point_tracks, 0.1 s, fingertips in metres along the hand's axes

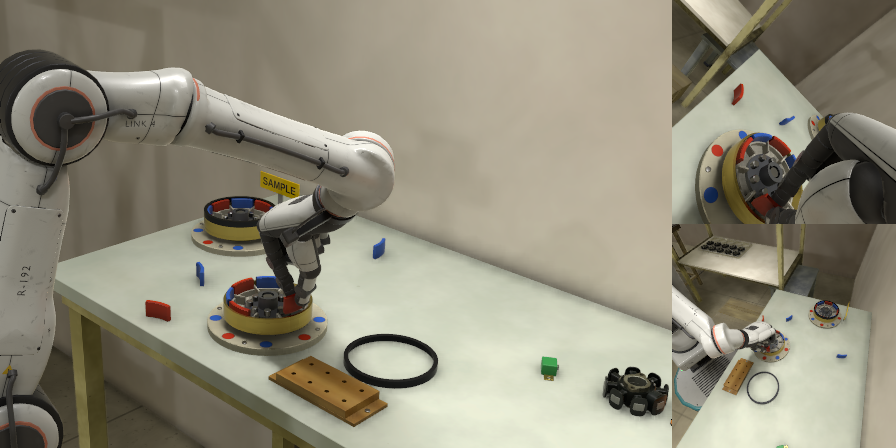R -60 102 1381, 5 83 56, -67 -38 64, 0, tips 22 55 176, 23 78 178, 9 64 89, -14 61 79, -31 59 72. Base. Camera 1544, 4 -93 -37
0: (288.9, 224.9, 1.314)
1: (299.7, 293.2, 1.374)
2: (291.2, 287.6, 1.387)
3 thumb: (0.022, 0.055, 0.176)
4 index: (0.023, 0.078, 0.178)
5 middle: (0.009, 0.064, 0.089)
6 ring: (-0.014, 0.061, 0.079)
7 little: (-0.031, 0.059, 0.072)
base: (0.000, 0.000, 0.000)

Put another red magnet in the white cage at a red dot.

0: (289.2, 228.3, 1.315)
1: (299.9, 296.2, 1.376)
2: (291.5, 290.5, 1.389)
3 thumb: (0.022, 0.065, 0.172)
4 index: (0.025, 0.066, 0.174)
5 middle: (0.009, 0.063, 0.090)
6 ring: (-0.015, 0.060, 0.079)
7 little: (-0.030, 0.059, 0.072)
